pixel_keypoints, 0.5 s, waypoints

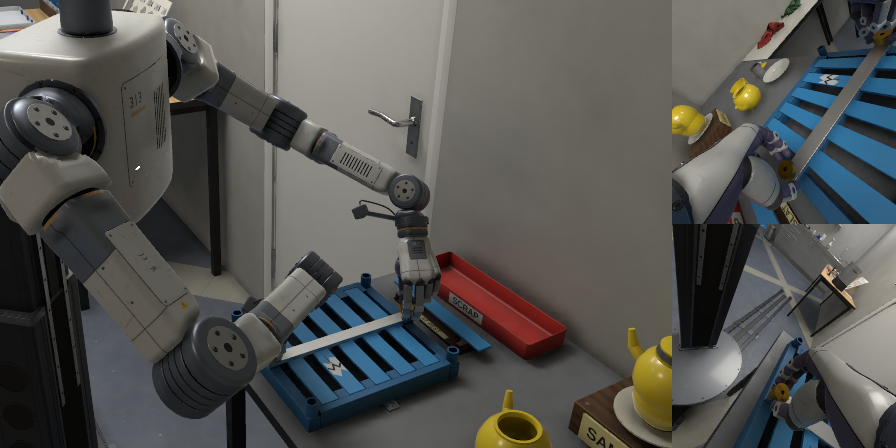R -114 223 1367, -4 89 46, -56 -40 72, 19, tips 15 29 124, 23 63 125, 5 63 125, -10 43 56, -22 41 51. L 138 162 1509, -4 88 47, -17 -47 87, 34, tips 15 -22 125, 24 -71 125, 6 -71 125, -10 -40 66, -21 -39 59. Base. Camera 1663, 5 -88 -47

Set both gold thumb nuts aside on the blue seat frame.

R436596498442684506430679491t501522493i498488496m501491496r500500500l500500500 L575543500579618491560627508t500495500i500505500m500505500r500500500l500500500 B500500500
